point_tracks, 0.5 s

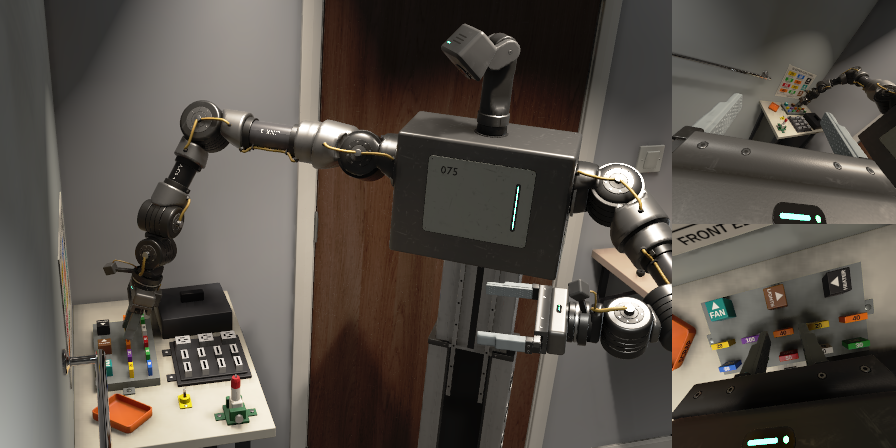R -486 246 1954, -37 88 29, -28 -40 87, 40. L 245 142 1334, -96 -9 26, 26 -58 78, 110. Base. Camera 1108, 5 -91 -40
0: (143.3, 283.8, 1.920)
1: (128.2, 334.5, 1.928)
2: (126.6, 321.4, 1.980)
10: (565.9, 320.4, 1.303)
11: (493.0, 286.0, 1.385)
12: (483.4, 339.5, 1.284)
base: (0.000, 0.000, 0.000)

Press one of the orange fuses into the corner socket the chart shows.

0: (142.6, 294.4, 1.927)
1: (127.6, 345.0, 1.935)
2: (126.0, 331.6, 1.987)
10: (566.1, 320.4, 1.303)
11: (493.2, 286.0, 1.385)
12: (483.7, 339.5, 1.284)
